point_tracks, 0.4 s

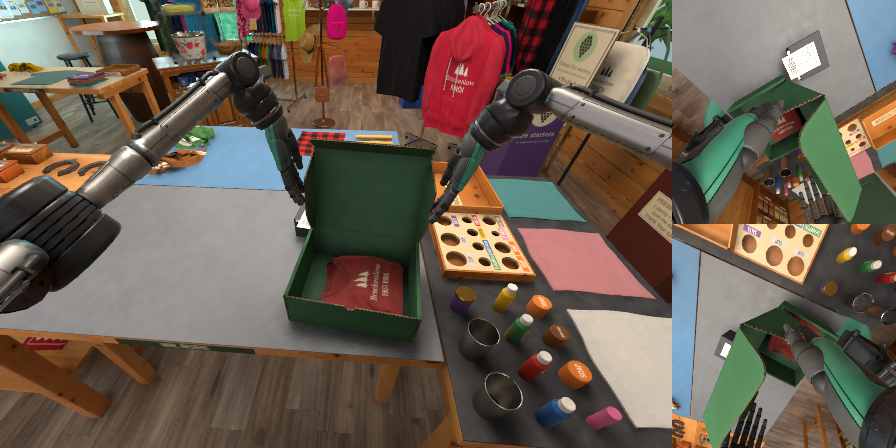R 154 -102 559, -86 6 51, 37 76 53, 30, tips 56 104 74, 27 143 96, 4 154 102, -18 145 98, -40 123 85. L -20 -128 581, 93 28 25, 37 -67 -65, 29, tips 55 -104 74, 26 -143 98, 4 -153 102, -18 -145 97, -40 -123 85. Base. Head 6 40. Camera 637, 0 -75 -66
0: (480.2, 161.3, 0.498)
1: (409.7, 160.8, 0.545)
2: (415.2, 182.2, 0.572)
3: (0.056, 0.104, 0.074)
4: (0.027, 0.143, 0.096)
5: (0.004, 0.154, 0.102)
6: (-0.018, 0.145, 0.098)
7: (-0.040, 0.123, 0.085)
10: (268.1, 140.6, 0.552)
11: (329.6, 151.2, 0.565)
12: (321.2, 170.5, 0.597)
13: (0.055, -0.104, 0.074)
14: (0.026, -0.143, 0.098)
15: (0.004, -0.153, 0.102)
16: (-0.018, -0.145, 0.097)
17: (-0.040, -0.123, 0.085)
base: (0.000, 0.000, 0.000)
head: (0.097, 0.701)

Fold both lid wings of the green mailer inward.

0: (479.7, 161.5, 0.498)
1: (409.2, 160.9, 0.546)
2: (414.7, 182.3, 0.572)
4: (0.026, 0.142, 0.098)
5: (0.004, 0.153, 0.102)
7: (-0.040, 0.123, 0.086)
10: (268.1, 140.8, 0.552)
11: (329.5, 151.6, 0.566)
12: (321.4, 170.3, 0.597)
14: (0.027, -0.141, 0.099)
